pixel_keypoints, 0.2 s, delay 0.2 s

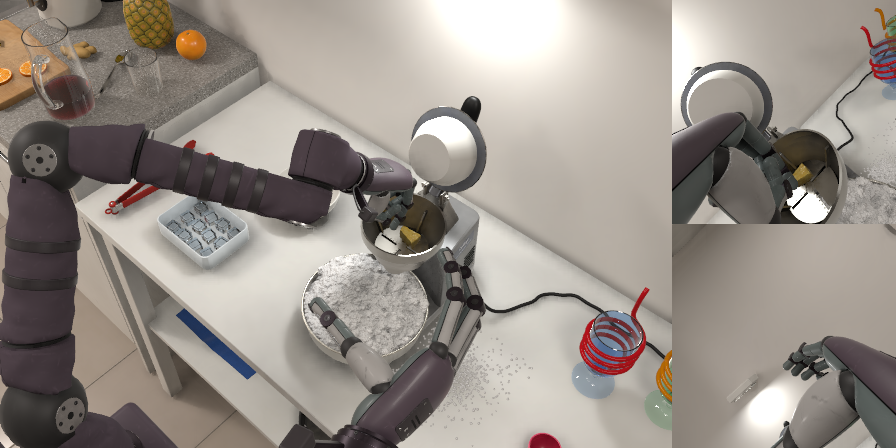R 45 61 702, -18 -74 64, 94 -33 -12, 114, tips 15 -24 137, 21 109 141, 4 109 141, -13 110 136, -28 111 118. L 97 -1 1225, 10 62 78, -84 48 -27, 0, tips 21 -47 90, 16 -42 141, 6 -35 80, -9 -32 70, -22 -31 63. Camera 1175, -1 -66 -75

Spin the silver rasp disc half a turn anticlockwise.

R576754501 L564449545549530529558525532t500500500i500500500m500500501r500500500l500500500
